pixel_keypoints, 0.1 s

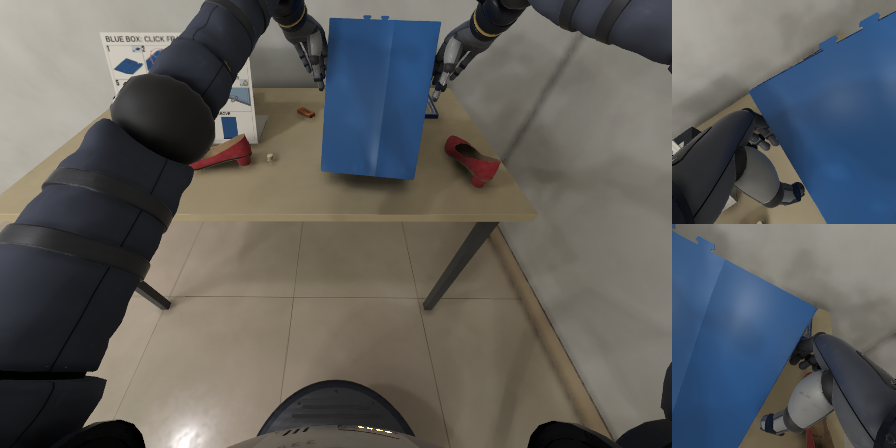R 220 -309 556, -24 59 77, 16 -76 63, 79, tips 14 0 124, 21 94 126, 4 94 126, -13 94 122, -28 95 107. L -29 -345 587, 23 65 72, -14 76 -64, 60, tips 15 -10 124, 21 -85 126, 4 -85 125, -13 -85 122, -27 -87 109. Base. Head 0 50. Camera 458, 0 -64 -77

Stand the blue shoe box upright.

R631193489599306494595280488t501500500i502500500m500500500r500500500l500500500 L472184490485290495491272488t500500500i502500500m500500500r500500500l500501500 B500500500 E501500
